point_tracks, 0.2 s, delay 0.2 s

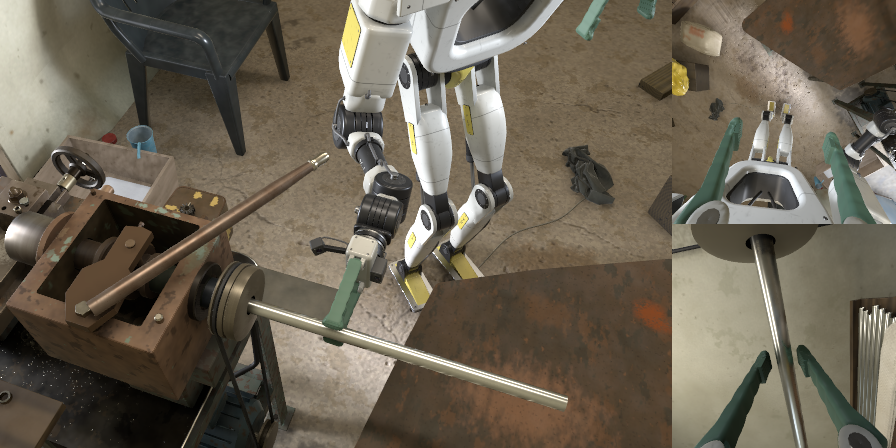R -2 172 1033, -34 75 -57, 1 61 79, 41. L 500 -363 1118, 1 61 80, -90 35 -26, 124. Camera 2025, -1 -61 -80
0: (357.0, 269.7, 1.101)
1: (333.6, 318.4, 1.009)
2: (334.1, 335.8, 1.057)
10: (640.5, -44.0, 1.022)
11: (583.0, 30.6, 1.099)
12: (646.4, 8.7, 1.136)

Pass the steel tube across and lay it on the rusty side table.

0: (335.2, 263.6, 1.111)
1: (310.0, 311.3, 1.018)
2: (311.7, 328.9, 1.066)
10: (640.3, -44.1, 1.022)
11: (582.7, 30.5, 1.099)
12: (646.1, 8.7, 1.136)
